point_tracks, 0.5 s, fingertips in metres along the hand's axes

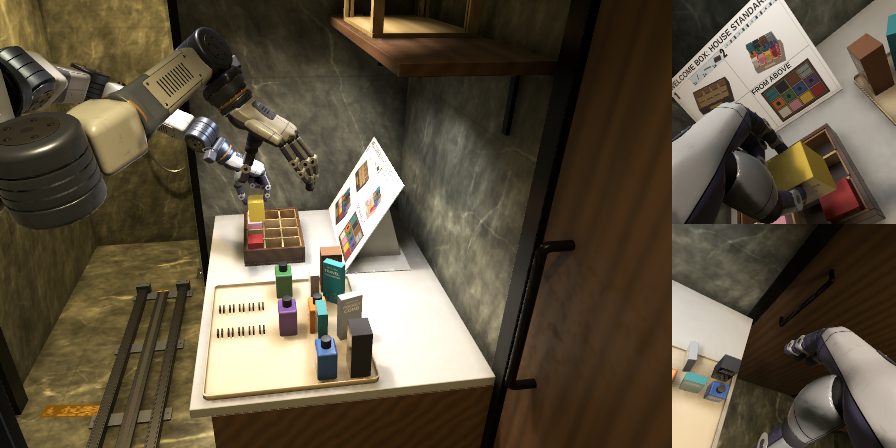R -101 -79 846, -1 88 47, 100 5 -6, 96, tips 15 -12 123, 21 106 124, 4 106 125, -13 107 122, -28 104 102. L -221 -70 1363, 9 87 48, -98 17 -11, 24, tips 15 -19 124, 15 -72 125, 7 -45 62, -10 -42 56, -22 -42 51. Base. Camera 772, 1 -88 -47
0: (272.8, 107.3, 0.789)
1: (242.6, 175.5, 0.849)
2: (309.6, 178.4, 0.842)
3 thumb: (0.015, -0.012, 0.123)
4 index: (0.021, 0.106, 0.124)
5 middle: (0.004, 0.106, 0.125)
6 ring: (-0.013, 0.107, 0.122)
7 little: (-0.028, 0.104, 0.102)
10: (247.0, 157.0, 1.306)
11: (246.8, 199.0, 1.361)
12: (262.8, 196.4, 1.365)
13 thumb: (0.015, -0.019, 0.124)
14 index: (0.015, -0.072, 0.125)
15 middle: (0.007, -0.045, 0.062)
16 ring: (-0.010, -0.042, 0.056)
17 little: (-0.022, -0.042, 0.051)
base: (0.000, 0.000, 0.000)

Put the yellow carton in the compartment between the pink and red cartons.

0: (272.7, 107.1, 0.790)
1: (242.4, 175.3, 0.849)
2: (309.5, 178.2, 0.842)
10: (245.6, 166.4, 1.378)
11: (248.0, 205.5, 1.435)
12: (258.0, 203.8, 1.438)
13 thumb: (0.016, -0.033, 0.122)
14 index: (0.016, -0.060, 0.123)
16 ring: (-0.010, -0.042, 0.057)
